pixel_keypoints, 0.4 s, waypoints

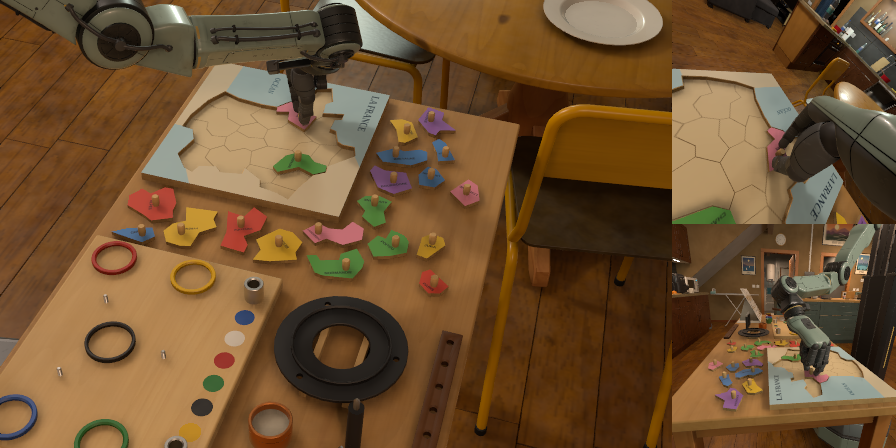R -61 -203 1650, -4 73 68, -27 -67 69, 7, tips 19 37 148, 21 73 150, 9 54 76, -14 51 67. Base. Camera 1019, 4 -73 -68

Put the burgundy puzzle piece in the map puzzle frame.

R468229490469325489465308492t500499500i499502500m499499510r500498511
